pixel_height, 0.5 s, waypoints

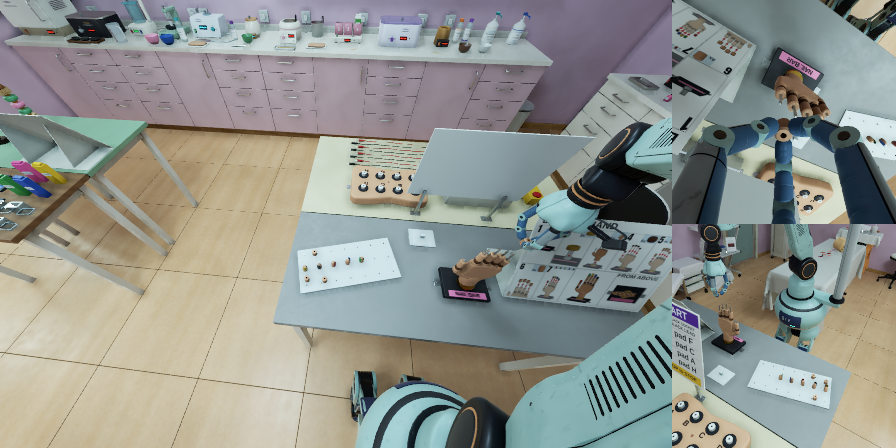R 471 465 292, -1 100 0, -99 -1 13, 12, tips 0 -14 146, 12 7 146, -13 7 146. Base. Camera 763, 0 81 59, 100 0 0

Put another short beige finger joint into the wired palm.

R522247267500498499488t500507496i489492493m509495495 B500500500
